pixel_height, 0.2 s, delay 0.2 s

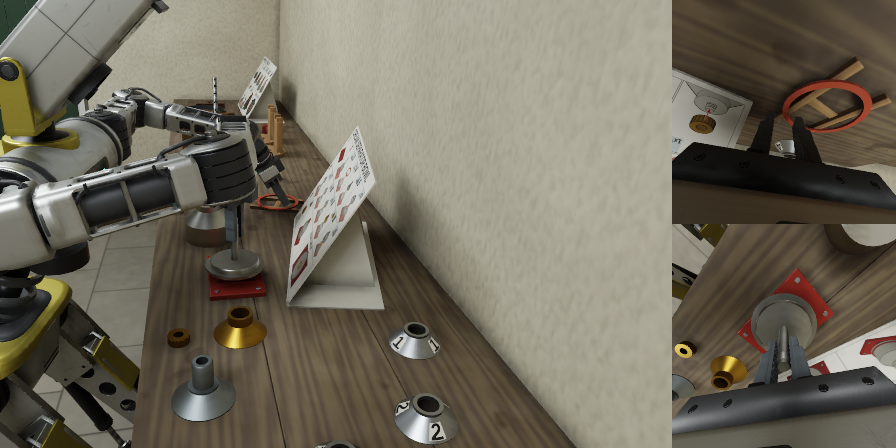R -178 457 946, 0 100 0, 28 0 96, 16. L -112 518 1304, 46 87 18, -35 0 94, 26. Base. Camera 561, 3 41 91, 100 -6 0

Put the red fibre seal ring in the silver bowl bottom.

R234232105500500500485 L282204025500500500500 B500500500
